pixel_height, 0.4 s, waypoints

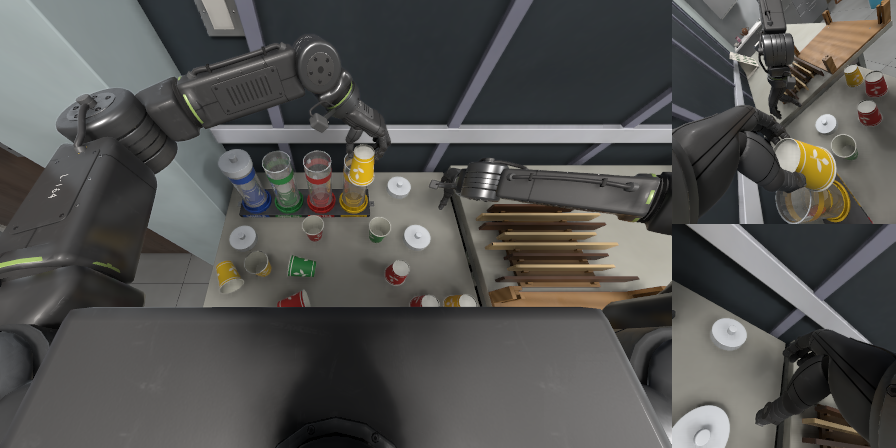R 301 525 362, 0 100 0, 30 0 95, 74, tips 13 -4 105, 17 83 105, 3 83 105, -11 84 102, -23 83 88. L 65 373 362, 1 100 -1, -100 1 3, 43, tips 12 -9 105, 18 -64 105, 3 -65 105, -10 -59 102, -24 -61 92. Base. Head 0 63. Camera 649, 0 89 45, 100 0 0

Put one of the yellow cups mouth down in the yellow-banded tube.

R442192124500500500501t500500500m500500500r500500500l500500500 L361135265501503501486t500496500i500503500m500500500r500500500l500500500 B500500500 E500499
